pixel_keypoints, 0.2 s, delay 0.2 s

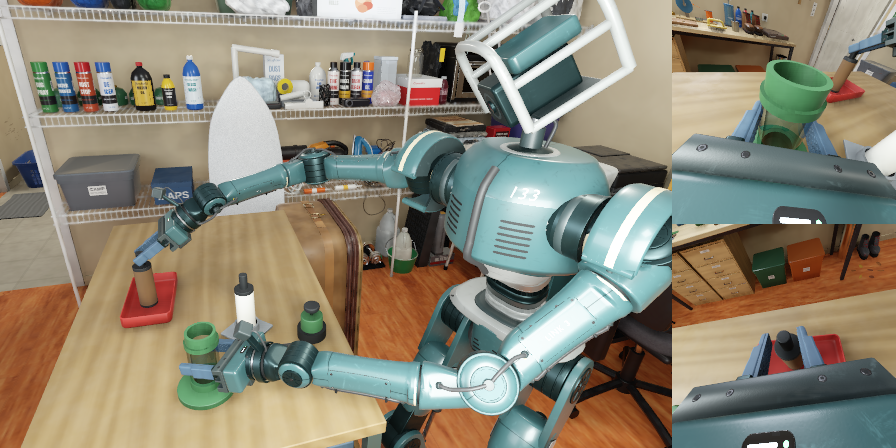R -459 74 971, -77 64 -3, -36 -40 85, 36. L -260 249 772, -95 4 32, 28 -40 87, 55. Base. Camera 628, 2 -91 -42

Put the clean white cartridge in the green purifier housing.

R344488496304549483305526504 L417706501371684496352719507 B500500500
